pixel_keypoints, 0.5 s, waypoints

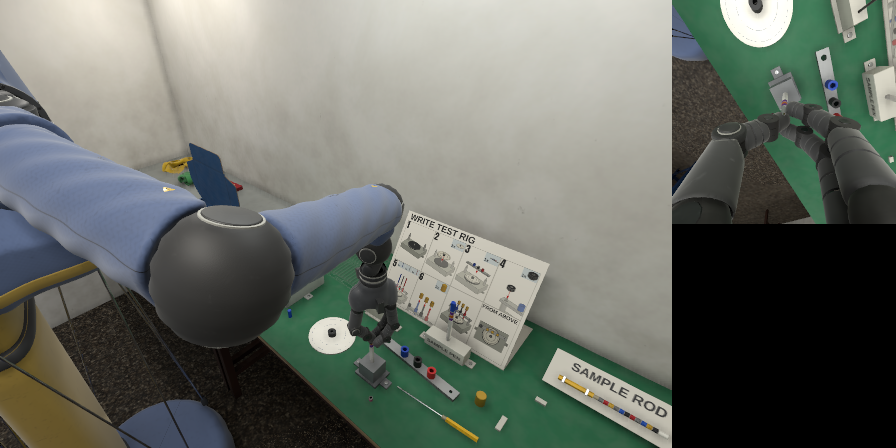R 89 271 890, 5 85 52, 96 -18 21, 0, tips 0 -4 173, 15 12 178, -15 4 176. Base. Camera 1653, -5 -85 -52

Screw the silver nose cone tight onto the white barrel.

R534609507529664510538664503t500512494i500484493m500490496 B500500500
